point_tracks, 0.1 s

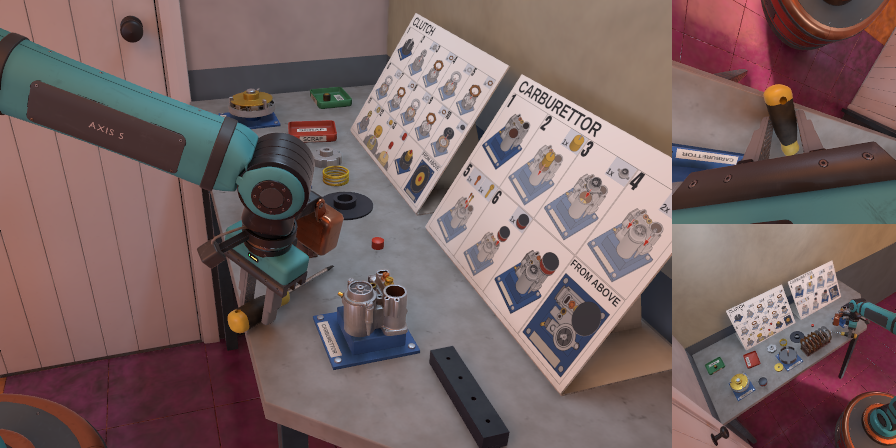R -110 116 916, -17 77 61, -76 -50 41, 33. Camera 581, 0 -87 -50
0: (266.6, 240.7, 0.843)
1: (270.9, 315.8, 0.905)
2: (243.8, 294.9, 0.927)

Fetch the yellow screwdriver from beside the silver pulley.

0: (266.6, 240.5, 0.844)
1: (267.6, 312.8, 0.909)
2: (247.0, 297.0, 0.926)
